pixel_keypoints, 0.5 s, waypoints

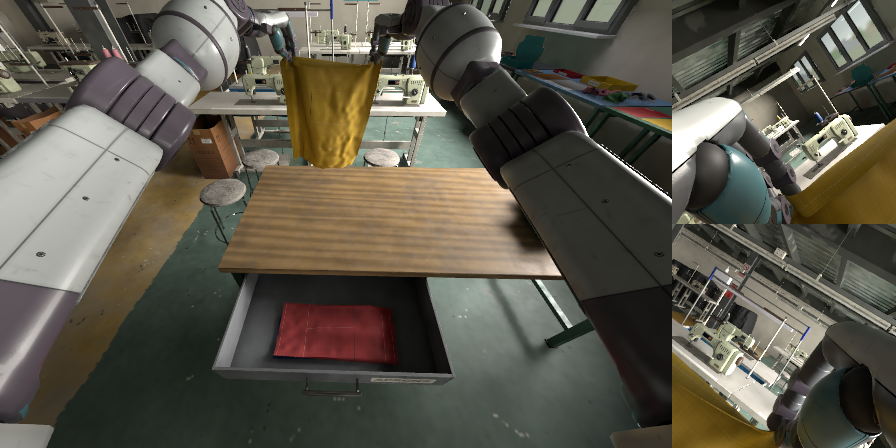R 138 -581 782, -16 19 97, -22 -96 16, 0, tips 17 52 152, 30 60 154, 3 60 154. L -158 -583 775, 25 21 95, -36 93 -12, 0, tips 18 -53 150, 32 -64 153, 5 -69 155. Base. Head 0 45. Camera 1472, 0 -71 -71

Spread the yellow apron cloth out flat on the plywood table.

R552196500539254500538247500t509534483i498477488m504488493 L436192499453251499455244499t508472487i497519490m501513494 B501501500
